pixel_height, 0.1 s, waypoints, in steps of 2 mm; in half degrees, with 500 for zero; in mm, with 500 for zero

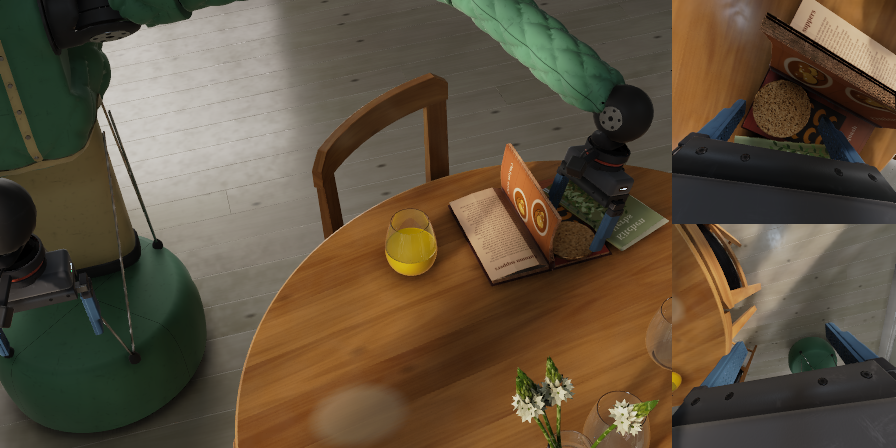R -445 883 760, 0 100 0, -97 0 -23, 110. L 303 1075 1099, -30 94 -17, -50 0 87, 102. Camera 1866, -6 69 72, 100 9 0

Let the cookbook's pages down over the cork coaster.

R049333491500500500500 L576179429500498500500
